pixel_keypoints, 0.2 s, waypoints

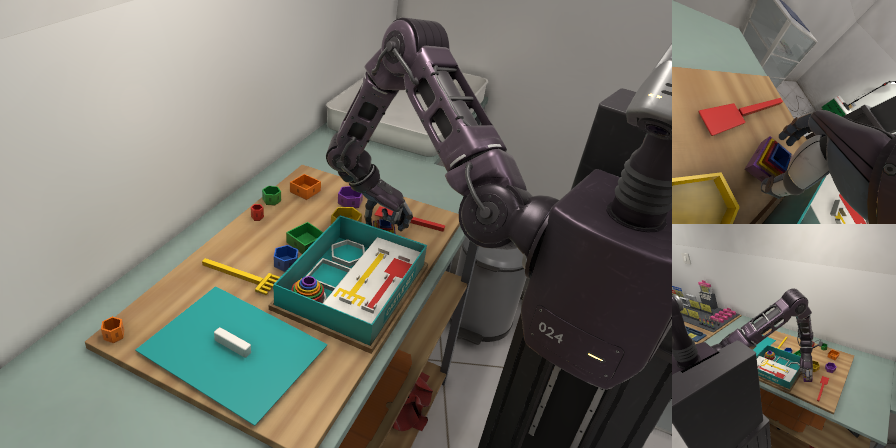R 105 -1 1241, -5 81 58, 100 5 2, 54, tips 12 6 105, 20 72 106, 5 73 105, -8 33 53, -18 33 47. Base. Camera 773, 5 -81 -58

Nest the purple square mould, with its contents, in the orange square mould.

R552435508528505508566507508t500499500i500500500m500501500r500501501l501499502 B500500500
